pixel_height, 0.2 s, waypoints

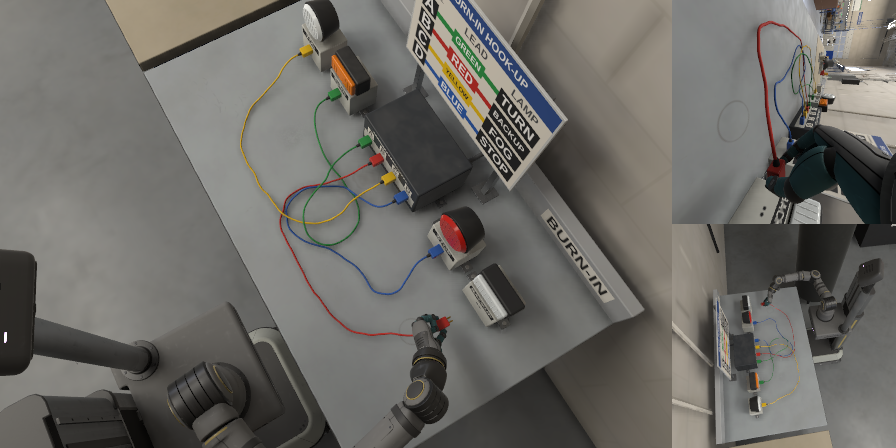R 216 1180 165, 62 70 35, -49 0 87, 8, tips 13 26 104, 13 55 105, 5 37 53. Base. Camera 1255, 0 95 32, 100 0 0

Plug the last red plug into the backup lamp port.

R444321055500500500492t501517494i503483494 B501499500
